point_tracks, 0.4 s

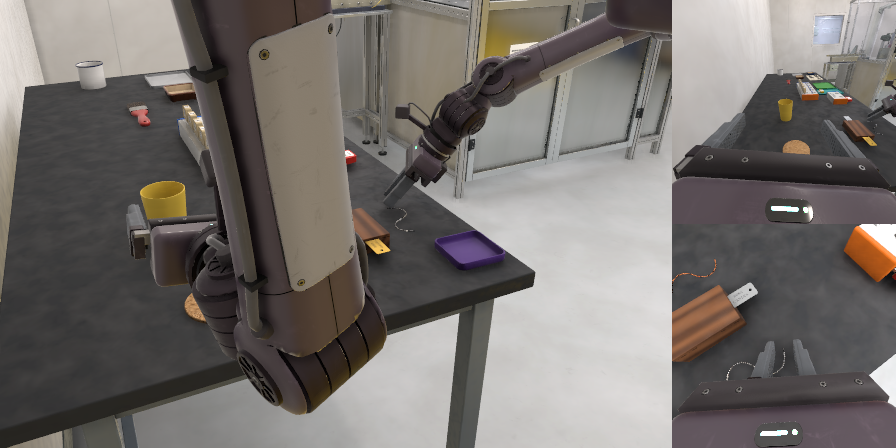R 106 -53 1120, -57 69 45, 12 -47 87, 26. L -144 -11 601, -39 -32 86, 92 -9 39, 110. Camera 1344, -2 -88 -47
0: (430.3, 149.1, 1.066)
1: (389.5, 200.6, 1.100)
2: (390.3, 190.3, 1.140)
10: (222.0, 255.1, 0.498)
11: (256.6, 207.2, 0.626)
12: (129.4, 217.1, 0.576)

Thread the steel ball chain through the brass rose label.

0: (431.2, 153.0, 1.069)
1: (390.6, 203.0, 1.107)
2: (391.2, 195.0, 1.138)
10: (222.2, 255.0, 0.498)
11: (256.7, 207.1, 0.626)
12: (129.5, 217.0, 0.576)
